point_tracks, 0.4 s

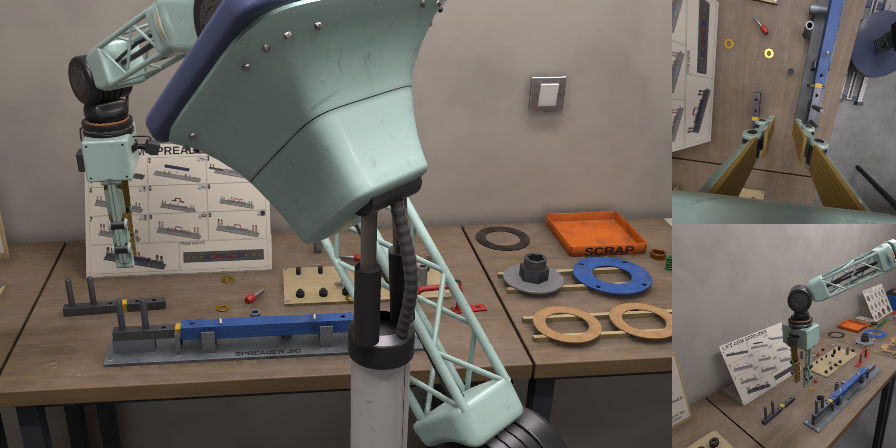R -405 50 1532, 2 91 41, 11 41 -91, 37. Base. Camera 869, 0 -91 -42
0: (116.5, 191.4, 1.483)
1: (126.6, 242.9, 1.558)
2: (122.8, 255.7, 1.507)
base: (0.000, 0.000, 0.000)

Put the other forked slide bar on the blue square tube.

0: (95.9, 200.9, 1.563)
1: (105.6, 249.0, 1.639)
2: (102.0, 261.7, 1.588)
